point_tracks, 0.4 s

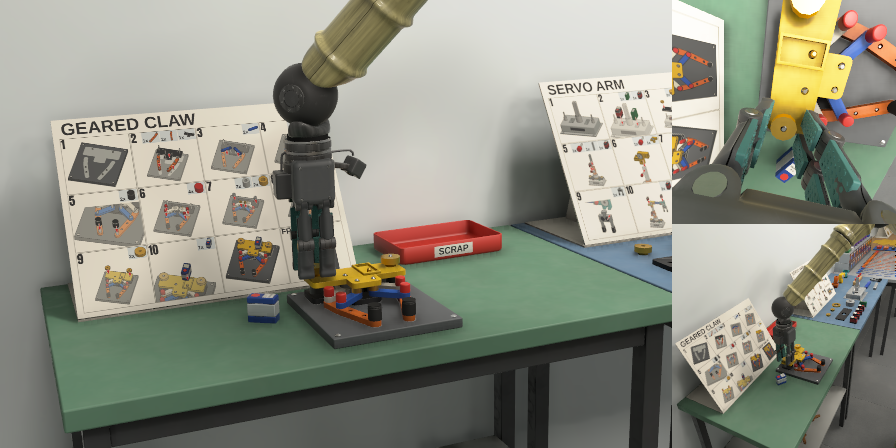R -31 51 1292, 4 97 24, 21 23 -95, 34. Base. Camera 1188, -4 -97 -24
0: (308.5, 175.2, 1.263)
1: (309.0, 254.4, 1.318)
2: (316.2, 264.7, 1.267)
base: (0.000, 0.000, 0.000)

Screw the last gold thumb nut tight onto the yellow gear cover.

0: (308.8, 174.9, 1.264)
1: (296.2, 257.0, 1.306)
2: (329.4, 261.1, 1.280)
